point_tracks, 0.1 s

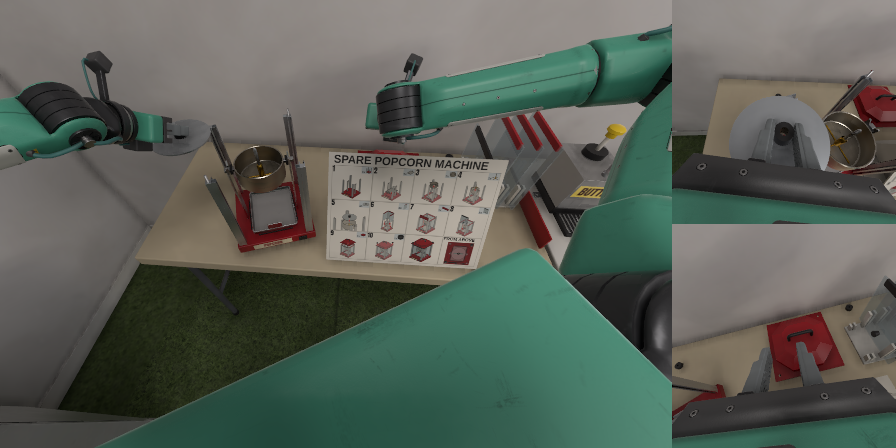R 131 -240 635, 13 -27 96, 99 14 -9, 32. L -349 -207 580, 20 -26 95, 97 21 -15, 23. Base. Head -24 54. Camera 678, 0 -59 -81
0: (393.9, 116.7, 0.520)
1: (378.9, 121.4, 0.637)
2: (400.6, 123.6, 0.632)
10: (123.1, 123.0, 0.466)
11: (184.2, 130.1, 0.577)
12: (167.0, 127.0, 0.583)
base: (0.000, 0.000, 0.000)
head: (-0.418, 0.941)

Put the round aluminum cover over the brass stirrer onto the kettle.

0: (421.1, 114.2, 0.529)
1: (401.0, 119.3, 0.646)
2: (422.6, 121.4, 0.641)
10: (155.3, 121.6, 0.469)
11: (205.4, 128.0, 0.581)
12: (197.3, 126.6, 0.584)
